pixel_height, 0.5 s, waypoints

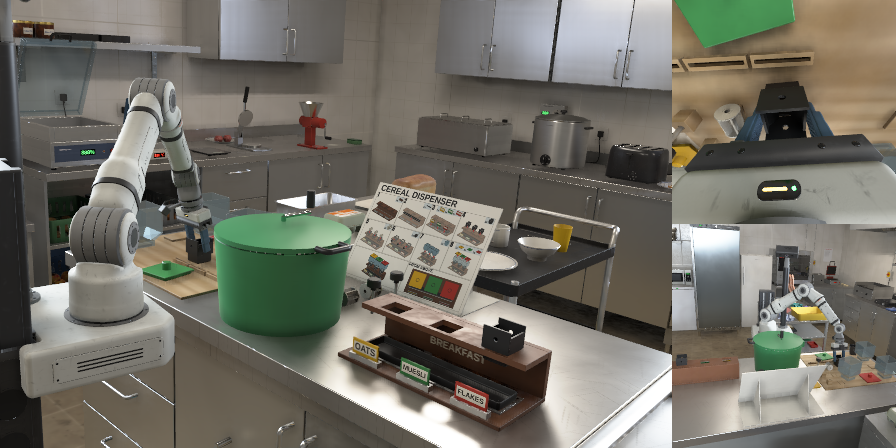R -377 584 1957, 15 98 16, -73 0 68, 57. Base. Camera 641, 1 25 97, 100 -5 0

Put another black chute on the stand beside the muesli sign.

R199240072500500500490 B500500500
